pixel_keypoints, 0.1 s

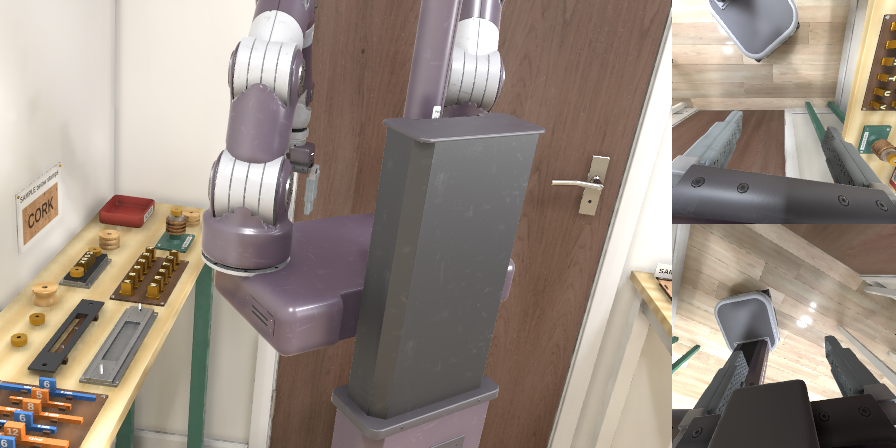R 175 -26 1495, -12 91 39, 82 -13 55, 94. L -104 -44 1460, -12 91 39, -96 -20 18, 94. Base. Camera 1529, 12 -92 -38

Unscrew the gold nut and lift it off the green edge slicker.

R596395501564484501606474501 L452378501419457501474474501 B524475566
